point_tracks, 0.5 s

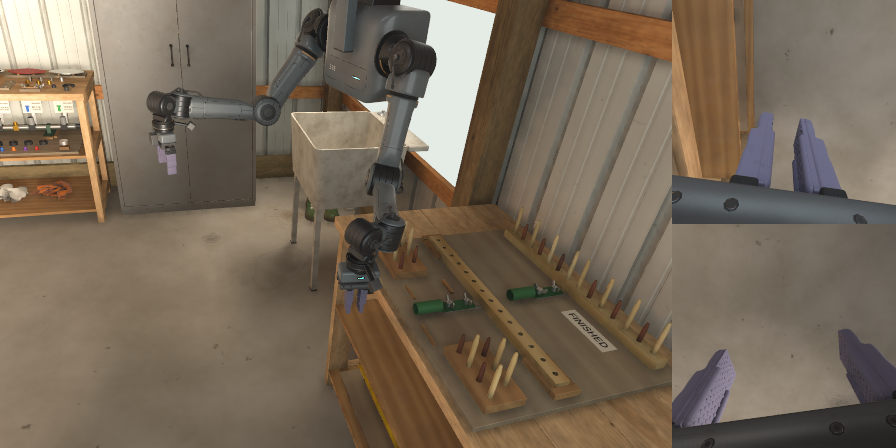R -568 -200 1630, -9 86 50, 54 47 -70, 94. L 45 207 1220, -9 86 51, -98 2 -20, 21. Base. Camera 870, 9 -86 -50
0: (163.0, 129.5, 1.570)
1: (161.5, 157.3, 1.670)
2: (171.5, 170.2, 1.590)
10: (358.3, 266.5, 1.160)
11: (344.9, 305.6, 1.216)
12: (360.9, 304.8, 1.225)
base: (0.000, 0.000, 0.000)

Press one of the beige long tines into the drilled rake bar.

0: (163.1, 129.5, 1.570)
1: (161.5, 157.3, 1.671)
2: (171.6, 170.2, 1.591)
10: (372.3, 268.2, 1.144)
11: (357.6, 309.0, 1.197)
12: (373.3, 304.3, 1.217)
